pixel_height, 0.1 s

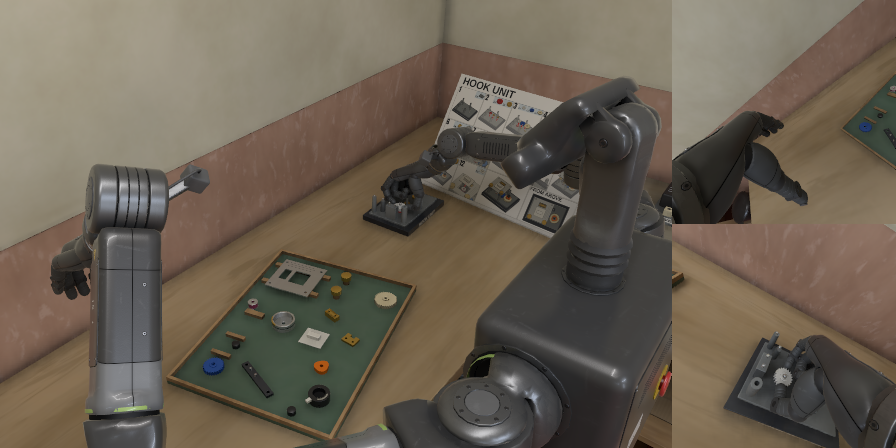R 146 816 1308, -15 97 -17, -78 -1 63, 15, tips 17 26 107, 17 68 108, 7 44 73, -10 39 64, -22 40 58. L -284 520 617, 0 100 0, 78 0 -63, 96, tips 15 12 123, 21 -106 124, 4 -106 125, -13 -107 122, -28 -104 102. Base. Camera 845, -1 55 84, 100 1 0

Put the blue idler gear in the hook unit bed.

R399207030500500500499t500500500i500500500m500499501r500501502l500500501 L116300326 B500500500
